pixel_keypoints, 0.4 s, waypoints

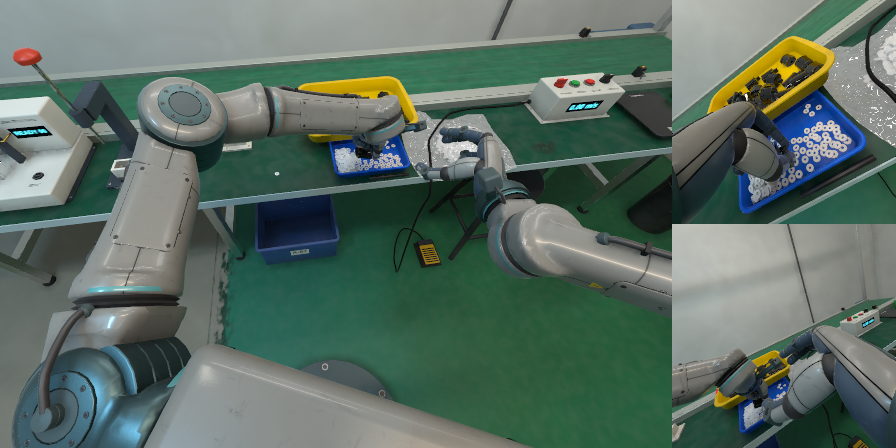R 172 -125 474, -61 -31 73, 62 -76 20, 62, tips 15 9 122, 23 86 123, 6 86 123, -9 32 78, -18 33 70. L 103 -188 746, 11 53 84, 17 83 -54, 0, tips 16 -41 121, 16 -64 122, 6 -34 78, -8 -30 70, -17 -31 63. Camera 573, 0 -54 -84

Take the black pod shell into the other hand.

R613444681544430621566379581t500500499i500496500m500497500r500500499l500500500 L536313429539385425535376435t500494498i501505499m500501498r499500500l501500500
